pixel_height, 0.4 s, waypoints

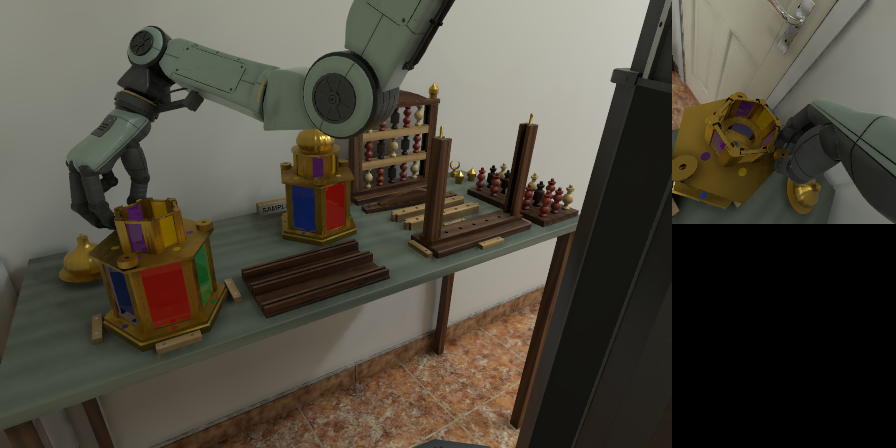R -341 271 592, 1 100 1, -64 2 -77, 13, tips 16 40 148, 31 70 149, 8 73 149, -14 52 68. Base. Camera 423, 0 43 90, 100 1 0

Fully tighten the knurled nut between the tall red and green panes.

R122216153500508500488t510536485i497484494m499484492r500500500 B500500500
